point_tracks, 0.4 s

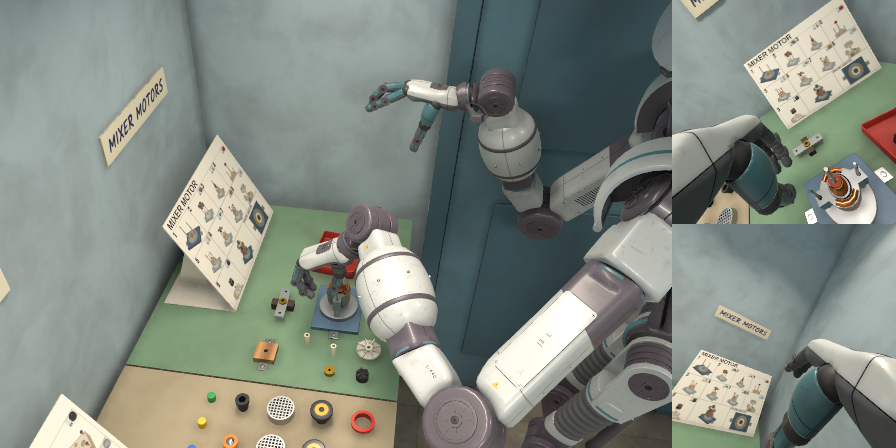R 140 -239 1452, -58 56 59, -73 -67 -9, 119, tips 21 -14 152, 30 130 154, 6 130 154. L -35 154 1416, 1 78 63, 99 9 -12, 26, tips 22 -35 153, 34 -81 154, 9 -81 154. Base. Camera 1156, 1 -77 -63
0: (426.4, 90.2, 1.382)
1: (413.7, 144.0, 1.459)
2: (372.0, 104.5, 1.446)
3: (0.021, -0.014, 0.152)
4: (0.030, 0.130, 0.154)
5: (0.006, 0.130, 0.154)
10: (318.9, 250.2, 1.341)
11: (329.8, 289.3, 1.414)
12: (310.7, 287.4, 1.419)
13: (0.022, -0.035, 0.153)
14: (0.034, -0.081, 0.154)
15: (0.009, -0.081, 0.154)
base: (0.000, 0.000, 0.000)

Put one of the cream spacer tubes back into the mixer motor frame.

0: (426.4, 90.1, 1.382)
1: (413.8, 143.8, 1.460)
2: (372.2, 104.4, 1.447)
5: (0.006, 0.130, 0.155)
10: (306.9, 286.3, 1.350)
11: (317.4, 323.3, 1.423)
12: (298.5, 321.0, 1.428)
14: (0.034, -0.082, 0.155)
